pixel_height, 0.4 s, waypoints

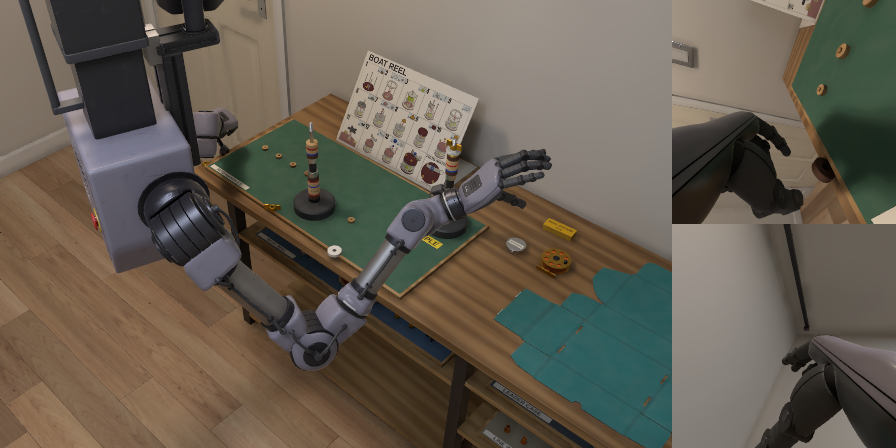R 361 874 1125, 98 18 8, 19 -98 -1, 96, tips 15 -12 123, 26 105 124, 5 106 125, -16 106 122, -40 102 103. L -379 1298 1915, -37 80 46, -65 13 -75, 28, tips 15 -17 125, 23 -76 126, 5 -43 74, -11 -40 66, -27 -38 59. Base. Camera 1369, -1 66 75, 100 1 0

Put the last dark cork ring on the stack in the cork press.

R530180495i500500500r500500500 L215136059506499506501t500500500i500500500m500500500r500500500l500500500 B500500500
